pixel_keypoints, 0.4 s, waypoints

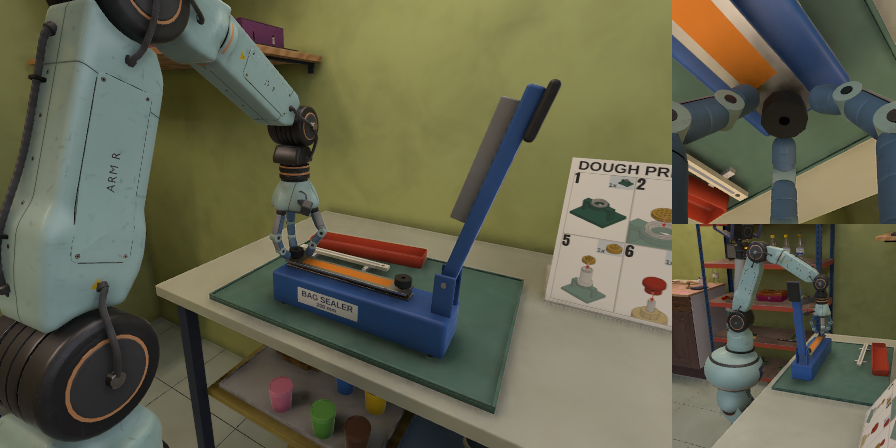R -83 52 761, -1 94 33, -98 -7 17, 38, tips 0 -27 147, 23 14 146, -23 13 146. Base. Camera 423, 1 -95 -33

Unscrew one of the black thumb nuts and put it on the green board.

R458453500466543471454527528t500500500i500500500m501499500 B500500500
